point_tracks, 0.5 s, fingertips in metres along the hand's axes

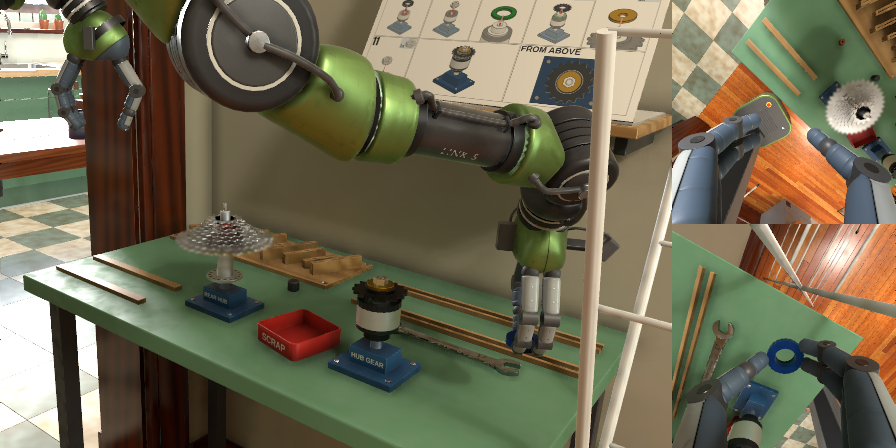R 222 128 791, -5 96 28, -6 28 -96, 33, tips 0 -25 145, 12 24 146, -12 25 146. L -350 -156 1000, -5 96 29, 100 4 6, 50, tips 0 34 145, 12 -33 147, -12 -33 146. Base. Camera 435, 5 -96 -28
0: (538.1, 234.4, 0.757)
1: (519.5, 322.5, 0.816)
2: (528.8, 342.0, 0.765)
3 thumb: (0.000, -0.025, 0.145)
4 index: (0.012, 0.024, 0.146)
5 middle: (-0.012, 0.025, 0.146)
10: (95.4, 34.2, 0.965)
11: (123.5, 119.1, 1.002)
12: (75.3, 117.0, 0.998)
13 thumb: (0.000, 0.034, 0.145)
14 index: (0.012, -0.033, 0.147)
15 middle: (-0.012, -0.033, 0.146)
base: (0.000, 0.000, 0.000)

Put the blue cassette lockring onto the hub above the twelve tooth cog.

0: (477.2, 205.0, 0.763)
1: (475.7, 292.9, 0.822)
2: (485.0, 307.0, 0.787)
3 thumb: (0.000, -0.016, 0.142)
4 index: (0.012, 0.017, 0.144)
5 middle: (-0.012, 0.017, 0.144)
10: (95.1, 33.9, 0.965)
11: (123.5, 118.9, 1.002)
12: (74.7, 116.7, 0.997)
14 index: (0.012, -0.034, 0.147)
15 middle: (-0.012, -0.034, 0.146)
